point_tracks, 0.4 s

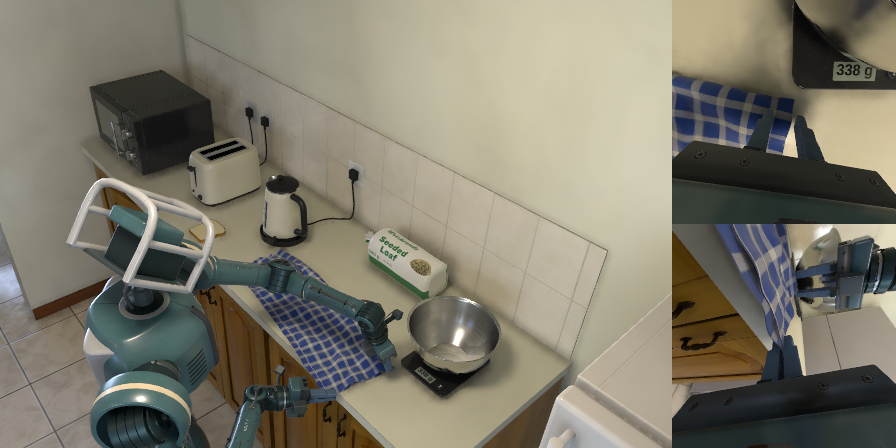R -13 466 1639, 96 2 27, 16 -83 -53, 3. L 137 391 1700, 23 72 65, 46 51 -72, 31. Camera 1321, 2 -82 -57
0: (287.0, 396.7, 1.606)
1: (329.7, 396.9, 1.645)
2: (331.0, 391.1, 1.633)
10: (375.8, 335.8, 1.622)
11: (388.3, 367.4, 1.682)
12: (378.9, 355.2, 1.719)

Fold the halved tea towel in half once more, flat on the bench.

0: (287.1, 396.7, 1.606)
1: (329.8, 396.4, 1.644)
2: (331.0, 391.4, 1.633)
10: (376.2, 338.8, 1.631)
11: (388.6, 370.1, 1.691)
12: (379.3, 357.9, 1.728)
